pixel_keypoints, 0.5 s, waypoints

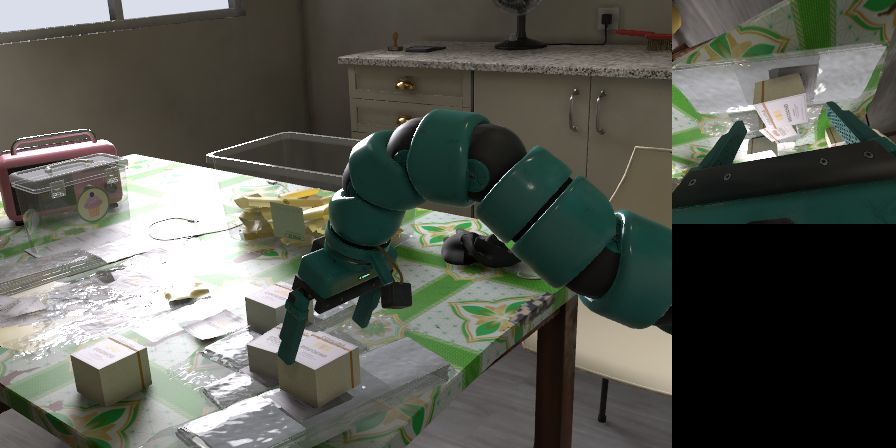R -11 127 898, -24 79 56, -71 25 -66, 110. Camera 1266, -6 -95 -32

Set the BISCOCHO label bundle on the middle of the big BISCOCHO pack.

R525467459537570464456625461
